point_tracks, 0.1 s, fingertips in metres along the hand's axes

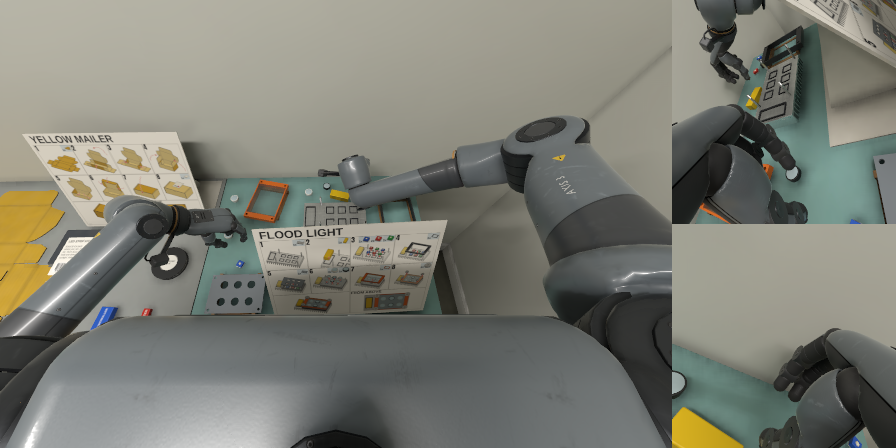R 62 -154 782, 3 39 92, 26 -89 37, 37, tips 17 20 123, 26 74 124, 6 74 124, -13 41 67. L -282 43 609, 0 47 88, -87 43 -23, 18, tips 17 -22 124, 26 -71 125, 6 -44 75, -13 -40 67. Base. Head 0 62. Camera 689, 0 -47 -88
0: (354.5, 156.0, 0.671)
1: (350.7, 185.7, 0.771)
2: (354.5, 172.2, 0.792)
3 thumb: (0.017, 0.020, 0.123)
4 index: (0.026, 0.074, 0.124)
5 middle: (0.006, 0.074, 0.124)
6 ring: (-0.013, 0.041, 0.067)
10: (209.8, 216.9, 0.503)
11: (224.5, 242.1, 0.605)
12: (238.3, 235.7, 0.614)
13 thumb: (0.017, -0.022, 0.124)
14 index: (0.026, -0.071, 0.125)
15 middle: (0.006, -0.044, 0.075)
16 ring: (-0.013, -0.040, 0.067)
base: (0.000, 0.000, 0.000)
head: (-0.001, 1.080)

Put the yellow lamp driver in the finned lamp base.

0: (346.2, 152.9, 0.676)
1: (342.2, 186.7, 0.761)
2: (346.1, 175.7, 0.791)
3 thumb: (0.017, 0.021, 0.123)
4 index: (0.026, 0.073, 0.124)
6 ring: (-0.013, 0.040, 0.067)
10: (209.7, 216.9, 0.504)
11: (224.4, 242.1, 0.605)
12: (238.2, 235.7, 0.614)
head: (-0.002, 1.079)
